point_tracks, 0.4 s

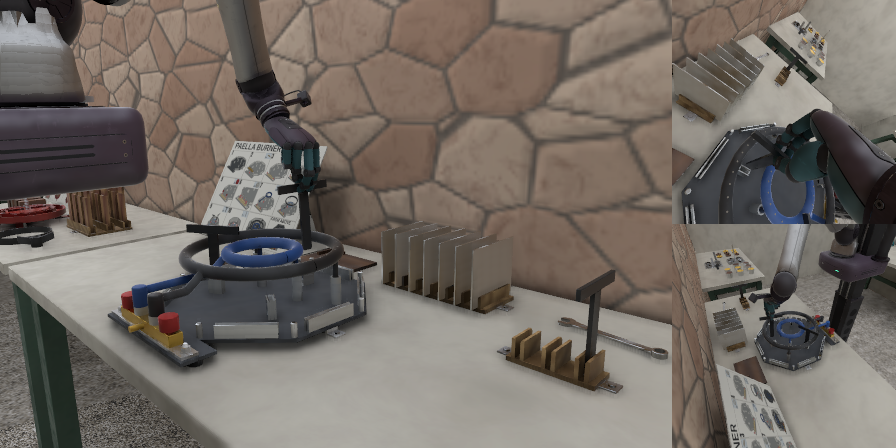R -63 -74 1044, 4 98 19, 68 11 -73, 1, tips 16 37 124, 24 54 125, 4 52 125, -10 42 56, -22 42 51. Base. Camera 1189, -2 -98 -22
0: (298.8, 121.9, 1.021)
1: (298.9, 184.5, 1.052)
2: (305.7, 185.2, 1.037)
3: (0.016, 0.037, 0.124)
4: (0.024, 0.054, 0.125)
5: (0.004, 0.052, 0.125)
6: (-0.010, 0.042, 0.056)
7: (-0.022, 0.042, 0.051)
base: (0.000, 0.000, 0.000)

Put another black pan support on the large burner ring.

0: (299.8, 129.8, 1.023)
1: (299.3, 192.0, 1.054)
2: (306.4, 192.8, 1.040)
3: (0.015, 0.055, 0.117)
4: (0.022, 0.046, 0.122)
5: (0.005, 0.041, 0.119)
